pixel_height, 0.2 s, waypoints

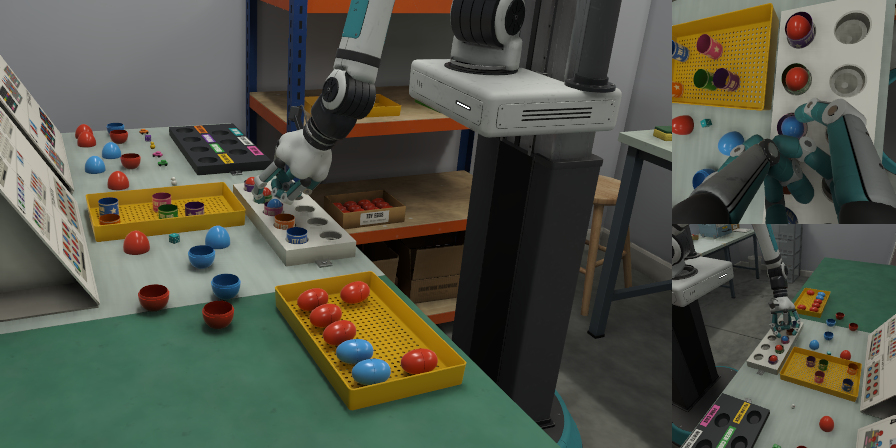R -88 462 1211, -48 83 29, 71 56 -42, 20, tips 0 29 98, 31 -10 147, 5 -12 115, -6 -11 115, -31 -10 147. Camera 527, 2 39 92, 100 -5 0

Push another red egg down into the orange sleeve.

R280193077498499496502t500499502i500500500m487499487r513498488l499500501
